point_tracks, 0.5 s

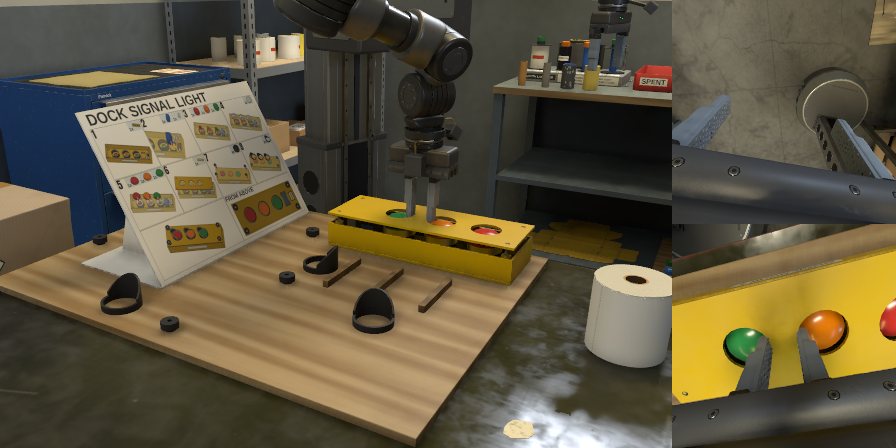R 150 -20 1136, 0 94 35, 86 18 -48, 28. L 653 -389 1562, 0 94 35, -75 23 -62, 110. Base. Camera 458, 0 -94 -34
0: (423.0, 145.2, 1.095)
1: (407.5, 209.6, 1.148)
2: (432.4, 214.1, 1.125)
10: (611.4, 10.7, 1.520)
11: (590.5, 64.8, 1.522)
12: (617.0, 60.8, 1.602)
base: (0.000, 0.000, 0.000)

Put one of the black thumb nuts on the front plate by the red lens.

0: (422.6, 145.1, 1.095)
1: (403.4, 208.8, 1.152)
2: (436.0, 214.7, 1.122)
10: (611.4, 10.7, 1.521)
11: (590.5, 64.8, 1.522)
12: (617.0, 60.8, 1.602)
